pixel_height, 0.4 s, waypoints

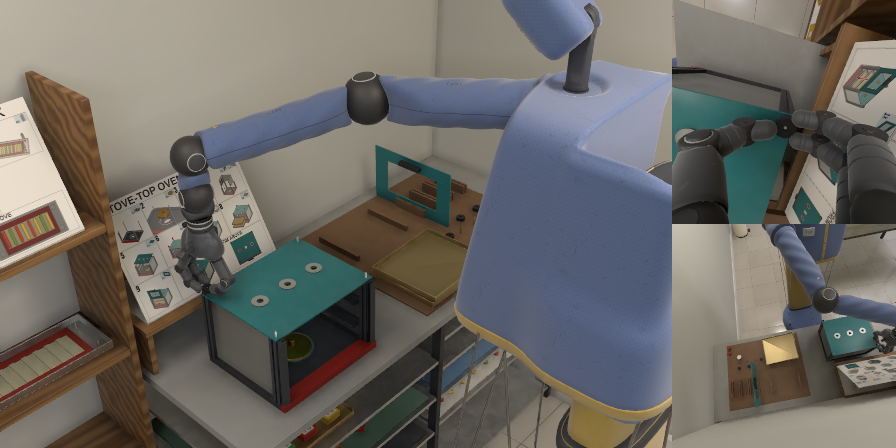R -332 1215 1629, 0 100 0, -84 0 54, 15, tips 0 -20 158, 15 18 161, -15 18 161. Base. Camera 1440, -1 54 84, 100 2 0

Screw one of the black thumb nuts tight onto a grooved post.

R207289225500523500485t500514492i500483491m500484491 B500500500
